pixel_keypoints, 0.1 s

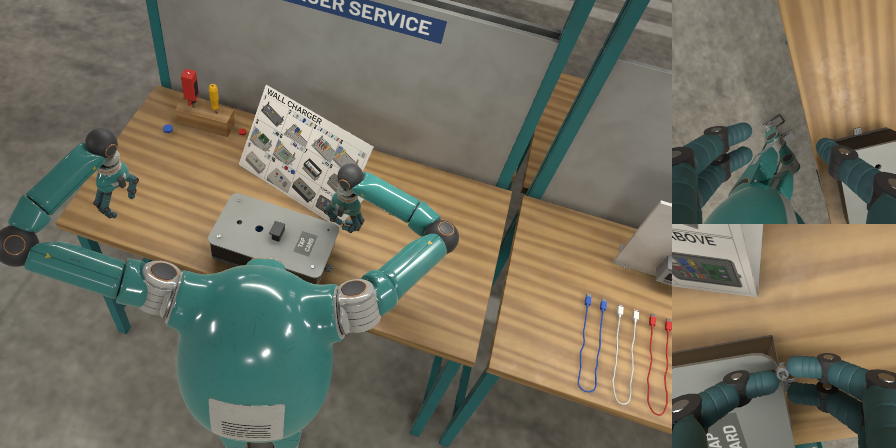R 21 4 1989, -8 58 81, 90 39 -19, 5, tips 0 -13 129, 12 10 130, -12 10 130. L -570 -56 1729, -8 57 82, 59 -63 50, 55, tips 0 37 146, 12 -36 147, -12 -35 146. Base. Camera 1737, 8 -58 -81

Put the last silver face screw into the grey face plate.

R496465494491500494497502495t500500500i500499499m500501500 L276424500295455499276479501t500500500i500501500m500500500
